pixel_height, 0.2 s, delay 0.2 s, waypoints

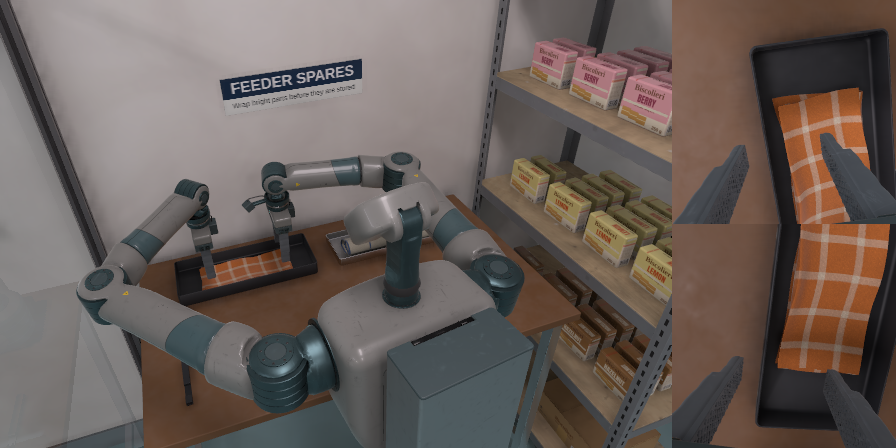R -203 904 1198, -4 99 12, -31 -12 94, 79. L -410 903 1129, -4 99 12, -32 -13 94, 71. Base. Camera 1024, -3 57 82, 100 4 0

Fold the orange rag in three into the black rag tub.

R283238192501500499549 L206256192500500500557 B500500500
